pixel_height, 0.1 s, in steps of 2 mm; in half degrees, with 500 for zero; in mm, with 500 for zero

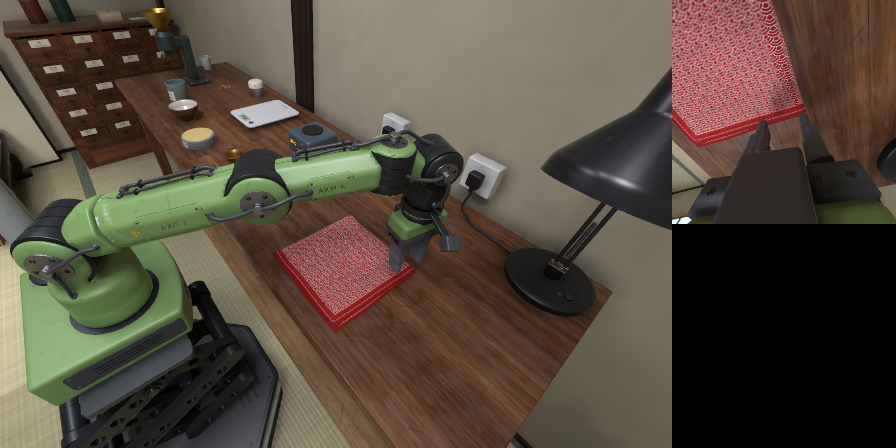R 155 461 397, 0 100 0, 87 0 49, 44. Camera 1295, 2 68 73, 100 -3 0

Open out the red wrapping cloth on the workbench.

R404261411
